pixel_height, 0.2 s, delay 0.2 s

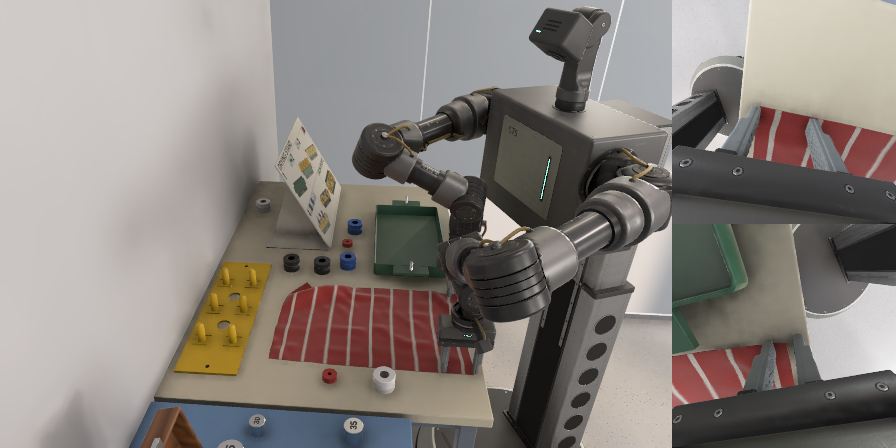R 310 825 1102, 0 100 -1, 100 0 -8, 22. L 267 825 838, 0 100 0, -100 0 8, 55. Base. Camera 838, 0 49 87, 100 0 0

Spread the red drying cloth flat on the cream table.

R456291013500500499499 L461365014499500499501 B500500500
